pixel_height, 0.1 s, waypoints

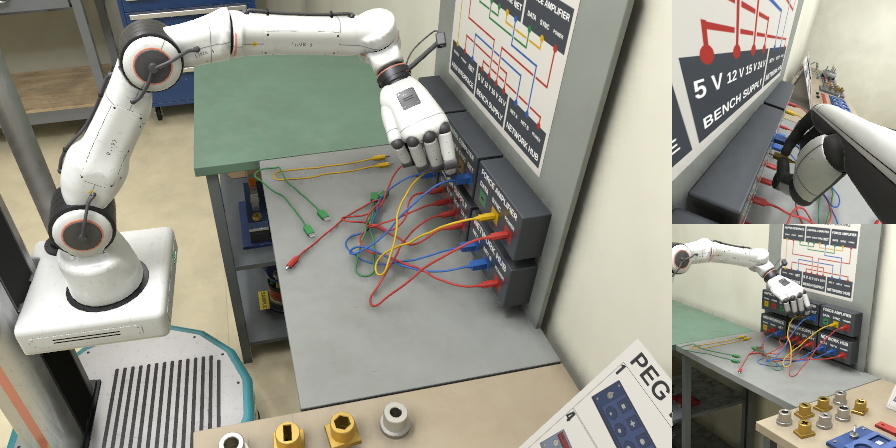R 195 612 929, 36 93 -7, 14 -13 -98, 0, tips 25 54 154, 26 79 156, 9 64 89, -15 61 79, -32 59 72. Base. Camera 775, -2 62 78, 100 3 0

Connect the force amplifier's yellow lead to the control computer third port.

R449170163501504496500t505524486i505479487m500500500r500500500l501500500 B500500500
